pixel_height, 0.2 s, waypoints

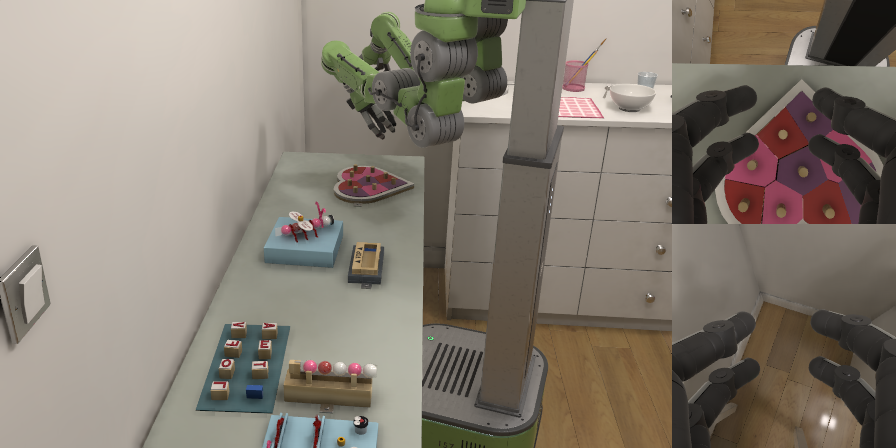R 113 686 2488, -15 77 62, 97 0 24, 35, tips 18 -26 146, 18 26 146, -18 26 147, -18 -26 147. L 143 725 2041, 59 81 -7, -12 0 -99, 36, tips 18 26 146, 18 -26 147, -18 -26 146, -18 26 146. Base. Camera 899, 0 45 89, 100 1 0

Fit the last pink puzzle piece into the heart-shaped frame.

done
